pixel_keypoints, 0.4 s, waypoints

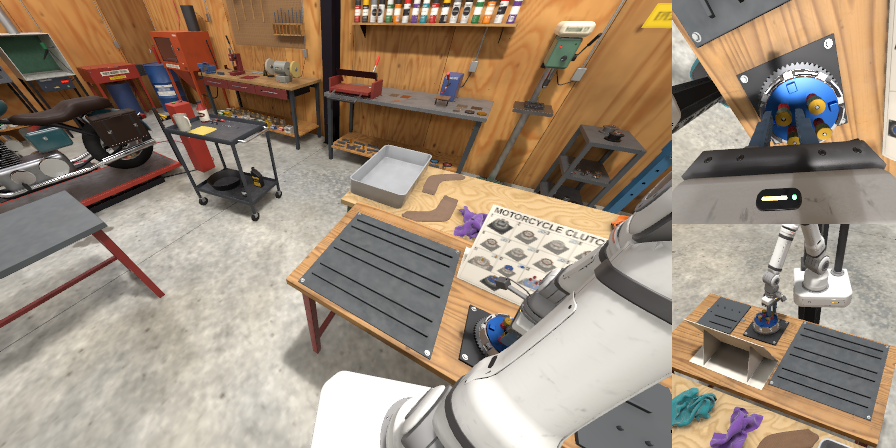R 465 299 601, 0 74 67, 75 -45 49, 32. Base. Camera 1584, 0 -74 -68

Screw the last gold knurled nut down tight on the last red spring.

R698634501678680490665650511 B501500500
